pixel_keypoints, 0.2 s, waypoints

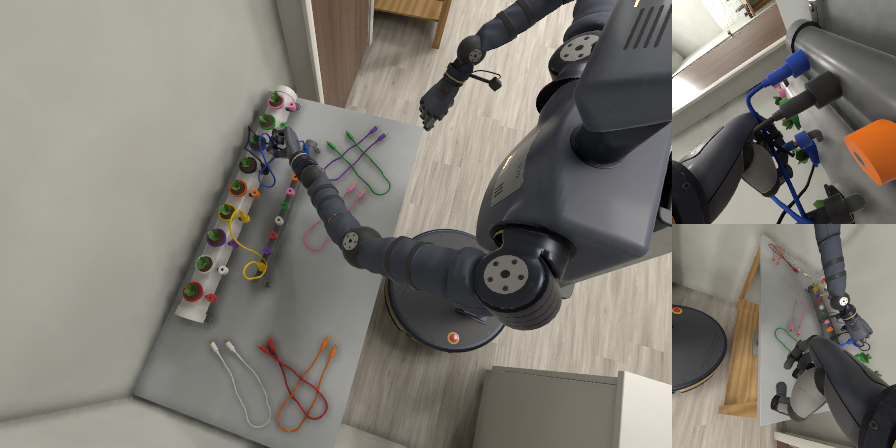R 296 -302 1113, 5 33 94, -71 68 -20, 12, tips 18 28 107, 18 66 108, 6 44 74, -10 41 66, -21 39 60. L -211 -256 1138, -93 -19 30, -28 91 -30, 0, tips 17 -38 104, 19 -59 109, 6 -45 62, -10 -43 56, -22 -42 51. Base. Camera 1106, -5 -33 -94

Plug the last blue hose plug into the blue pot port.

R604311500599346499593353501t500500500i500500500m500500500r500500500l500500500 L466386504431382504433374504t503484491i503518488m500500500r500501500l501500500 B500500500
